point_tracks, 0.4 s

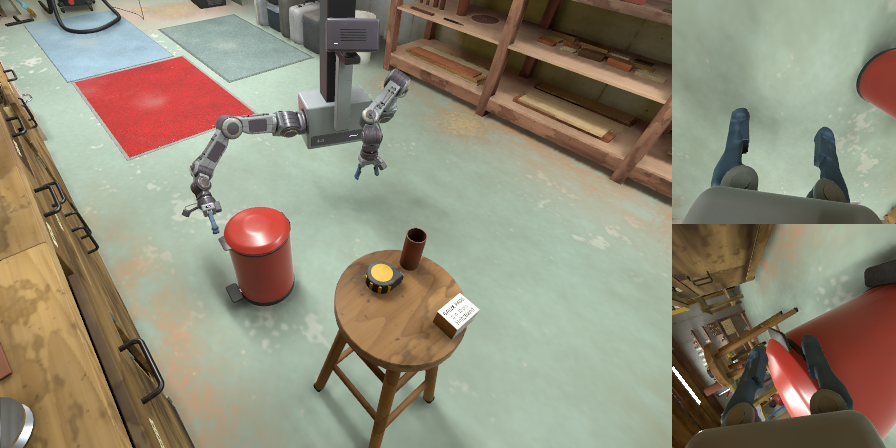R -455 17 1360, 37 91 -19, -24 29 93, 38. L 126 -202 1472, -3 69 72, -95 21 -24, 72. Base. Camera 1381, 3 -69 -72
0: (204.5, 198.7, 1.382)
1: (213.5, 225.2, 1.333)
2: (214.6, 229.5, 1.387)
10: (368.7, 148.6, 1.386)
11: (355.3, 175.3, 1.461)
12: (376.2, 171.4, 1.483)
base: (0.000, 0.000, 0.000)

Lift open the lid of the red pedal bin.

0: (205.4, 200.0, 1.380)
1: (214.4, 226.4, 1.330)
2: (215.5, 230.8, 1.384)
